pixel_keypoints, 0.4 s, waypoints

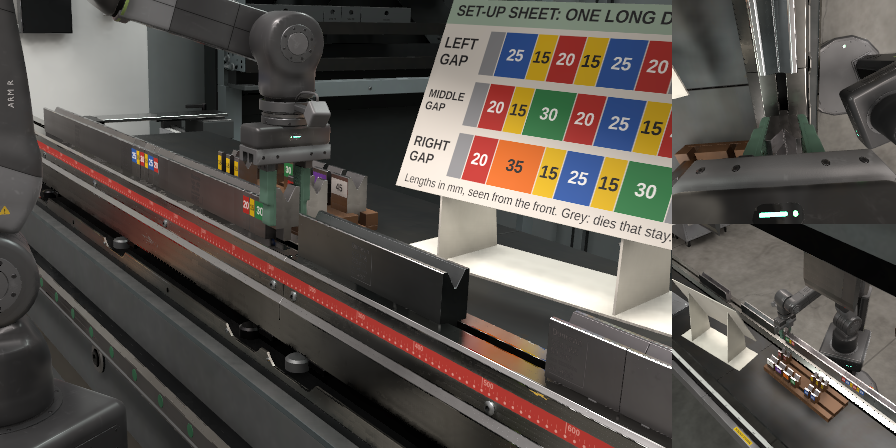R -68 -13 1132, -3 97 25, -83 12 -55, 36. Base. Camera 339, 3 -97 -25

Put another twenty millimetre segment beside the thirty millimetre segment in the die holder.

R447360505461490502432496507
